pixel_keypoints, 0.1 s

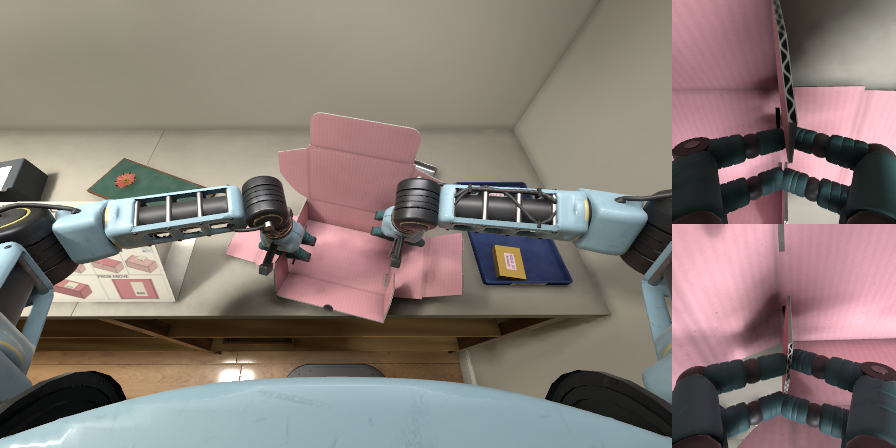R 143 20 630, 8 22 97, -96 -24 14, 0, tips 19 -3 105, 19 9 112, -19 4 103, -19 -5 106. L -105 59 629, 4 42 91, -96 -23 14, 0, tips 19 8 109, 19 -5 107, -19 -5 107, -19 4 106. Base. Head 0 58. Camera 605, 0 -53 -85

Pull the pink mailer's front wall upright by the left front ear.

R567497513563517510554514510t500507496i500481480m500489495r500513489 L437530485448540499456543499t500488490i500514489m500514487r500487489 B500500500
